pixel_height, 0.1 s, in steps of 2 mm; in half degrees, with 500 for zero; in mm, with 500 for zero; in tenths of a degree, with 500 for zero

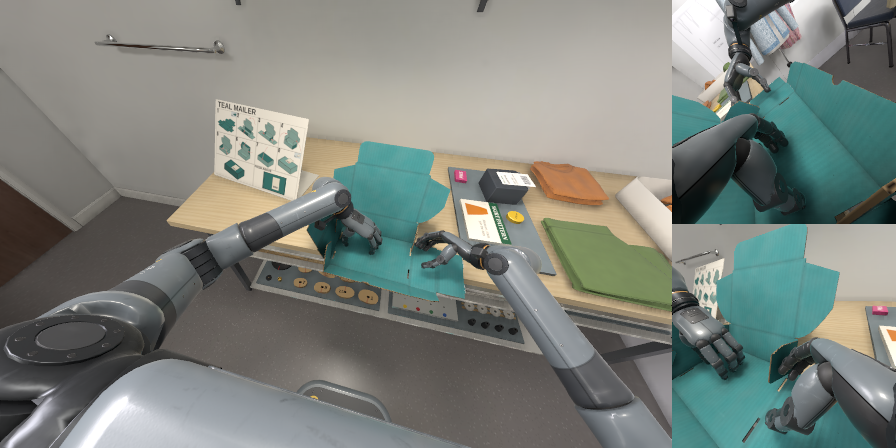R 260 560 369, -67 74 3, 4 0 100, 53, tips 17 11 123, 27 80 125, 6 82 125, -16 82 121. L 75 590 419, 1 100 1, -96 0 27, 67, tips 17 -5 124, 27 -88 125, 6 -88 124, -16 -89 121. Base. Camera 1409, 0 75 66, 100 0 0

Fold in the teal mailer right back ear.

R414250424500500500499i500499500m500500500r500500500 L357248402500500501499t500498500i500500501m500501500r500500500 B500500500
